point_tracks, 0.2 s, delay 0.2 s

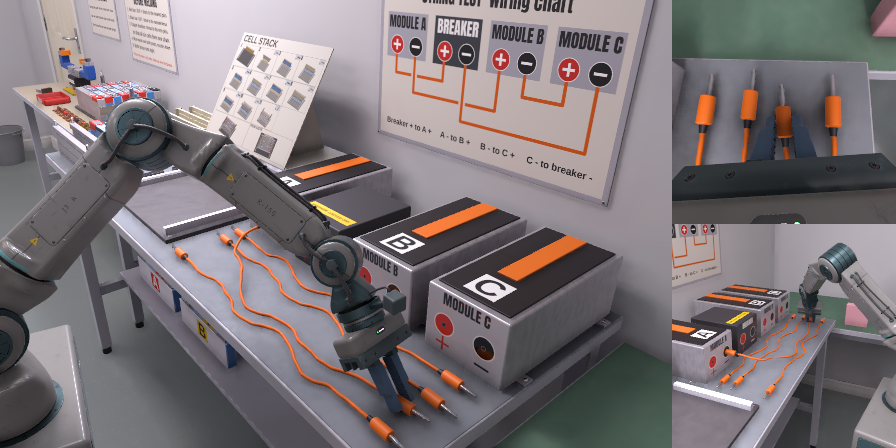R 94 258 817, 41 91 -1, -70 31 -65, 18. Camera 1451, 0 -90 -43
0: (365.1, 323.3, 0.819)
1: (406.5, 391.0, 0.830)
2: (390.5, 404.1, 0.805)

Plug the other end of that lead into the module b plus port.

0: (363.0, 312.7, 0.810)
1: (402.0, 383.3, 0.817)
2: (393.9, 390.4, 0.803)
